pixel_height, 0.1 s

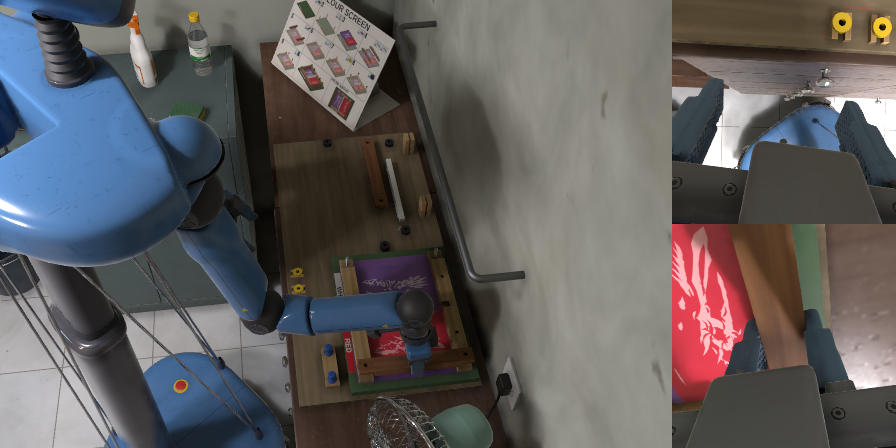R 176 1474 808, 9 100 1, 12 0 -99, 33. L -218 1441 1152, 57 82 0, 0 1 -100, 94. Base. Camera 1547, 0 77 63, 100 0 0

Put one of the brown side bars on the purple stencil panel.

R415361071500500500492 L249231107500500500500 B500500500
